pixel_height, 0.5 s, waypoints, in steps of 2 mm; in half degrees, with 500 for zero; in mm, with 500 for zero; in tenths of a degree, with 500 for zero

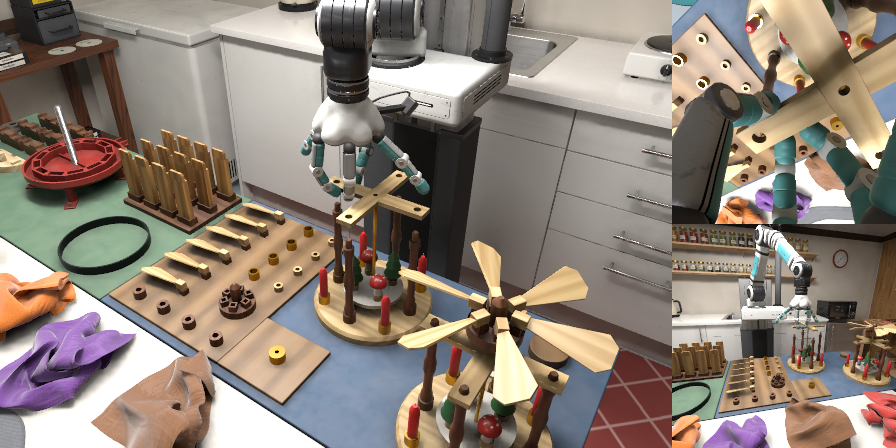R 11 441 742, 0 100 1, -57 1 -82, 24, tips 0 -19 147, 112 -36 129, 11 18 147, -11 17 147, -112 -36 129. Base. Camera 1509, -1 57 82, 100 2 0

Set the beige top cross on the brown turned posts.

R348189530500500500485t500519489i500500500m495486493r504487494l500500500
